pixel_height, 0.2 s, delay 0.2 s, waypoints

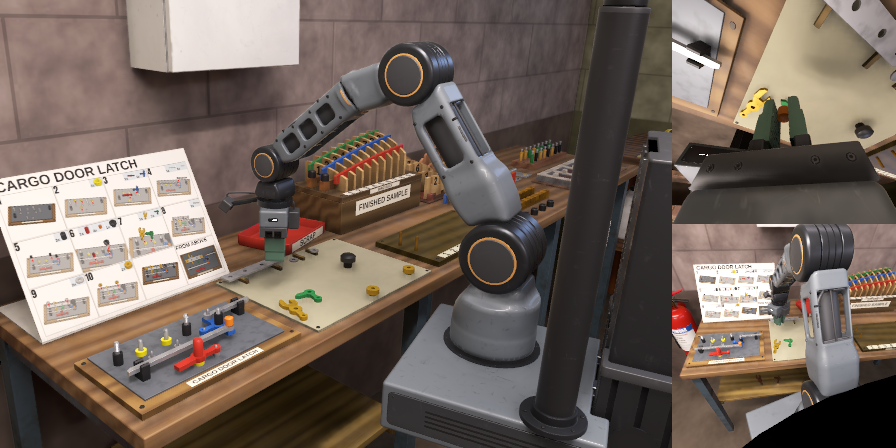R -108 466 1153, 0 100 0, -1 0 100, 14. Base. Camera 562, 1 33 94, 100 -3 0

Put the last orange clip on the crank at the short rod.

R255261095500464501486 B500500500
